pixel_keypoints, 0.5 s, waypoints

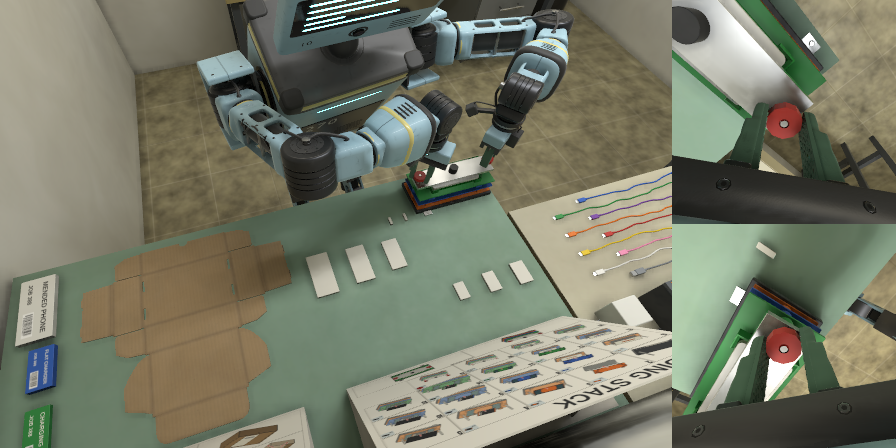R 213 -123 978, 0 52 85, -89 -39 24, 29. L 397 -172 1006, 0 52 85, 62 -67 41, 29. Base. Camera 867, 0 -52 -85

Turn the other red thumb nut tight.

R592377500583436494582417505 L667349500658402487642398513 B500500500
